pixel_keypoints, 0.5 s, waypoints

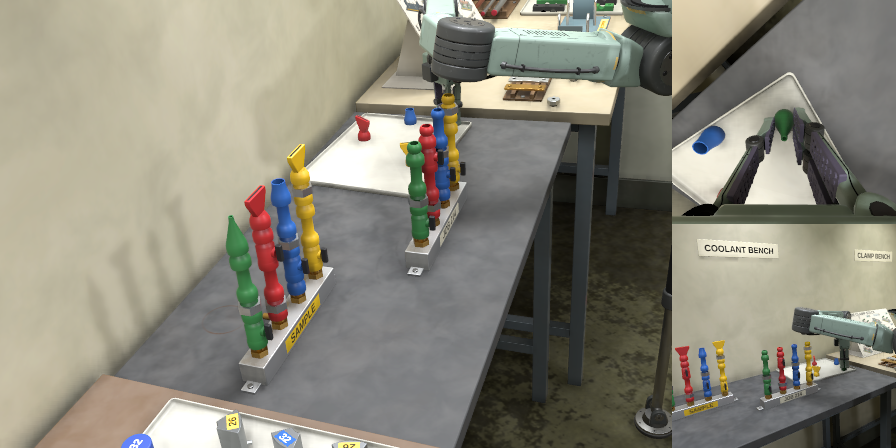R 245 -236 1726, 12 85 51, 50 39 -77, 23. Base. Camera 717, -12 -86 -50

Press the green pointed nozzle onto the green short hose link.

R605256494605332490610336500 B500500500
